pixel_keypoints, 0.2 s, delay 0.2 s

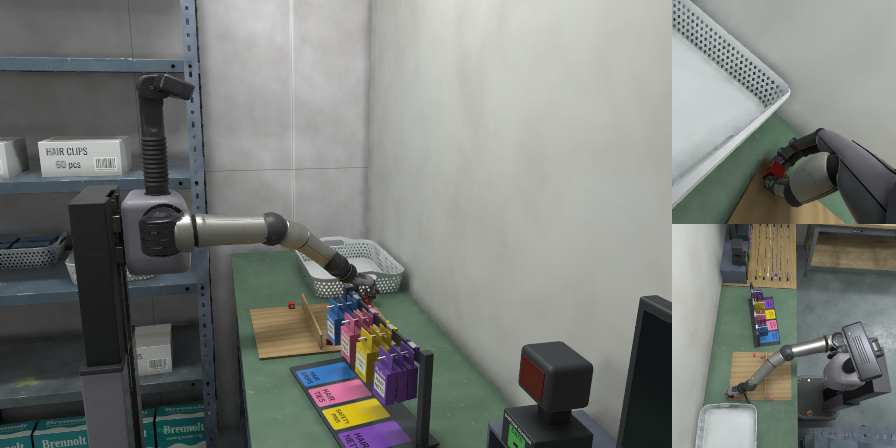R 99 242 1812, 12 87 48, 97 -21 14, 13, tips 13 26 104, 20 51 105, 5 52 105, -9 34 53. Base. Camera 721, 1 -97 -26

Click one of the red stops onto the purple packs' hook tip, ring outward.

R526545492526592493532590492t502521492i498488496m499491496r500500497 B500500500
